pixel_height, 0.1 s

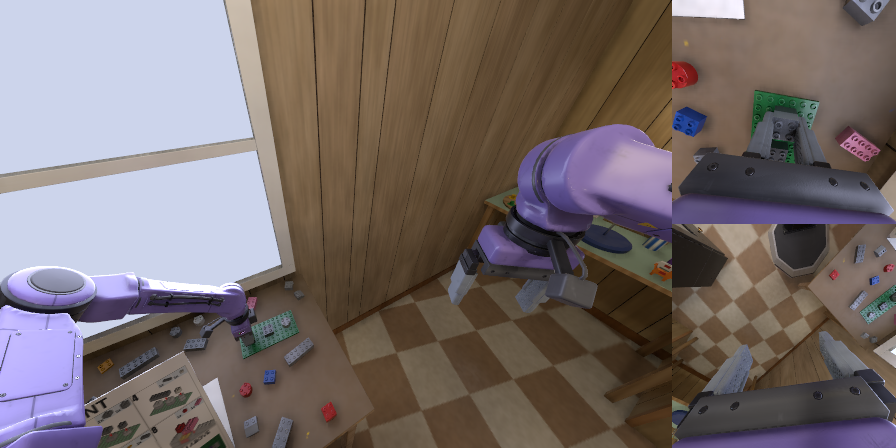R 242 305 208, 0 100 0, -99 0 13, 94. L -295 754 363, 0 100 0, -45 0 89, 31. Base. Camera 794, 0 61 79, 100 0 0

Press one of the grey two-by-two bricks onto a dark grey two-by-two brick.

R488294489500500500500 L247335039500500500489 B500500500
